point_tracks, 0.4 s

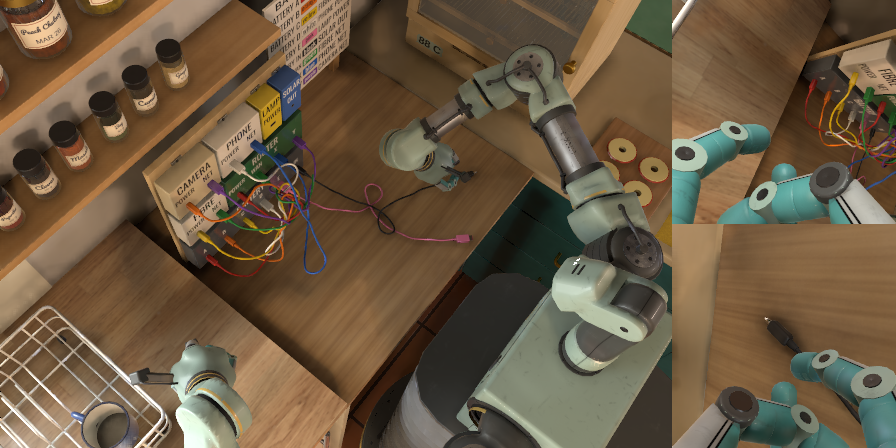R 268 -122 1499, 57 11 81, -71 56 42, 21, tips 0 28 100, 12 7 146, -12 7 146. L -223 203 1051, -29 -17 94, -33 -91 -27, 29, tips 0 -29 102, 17 -9 146, -17 -9 146. Base. Camera 1333, 2 -45 -89
0: (428.5, 159.6, 1.401)
1: (459.5, 164.2, 1.490)
2: (445.3, 174.9, 1.508)
3: (0.000, 0.028, 0.100)
4: (0.012, 0.007, 0.146)
5: (-0.012, 0.007, 0.146)
10: (203.6, 379.8, 0.938)
11: (189.8, 336.9, 1.044)
12: (201.5, 362.9, 1.057)
13: (0.000, -0.029, 0.102)
14: (0.017, -0.009, 0.146)
15: (-0.017, -0.009, 0.146)
base: (0.000, 0.000, 0.000)

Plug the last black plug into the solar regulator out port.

0: (428.4, 159.7, 1.403)
1: (459.3, 164.6, 1.492)
2: (444.9, 175.3, 1.510)
3: (0.000, 0.029, 0.102)
10: (203.7, 380.1, 0.938)
11: (189.9, 337.0, 1.044)
12: (201.7, 363.2, 1.057)
14: (0.016, -0.009, 0.146)
15: (-0.017, -0.010, 0.146)
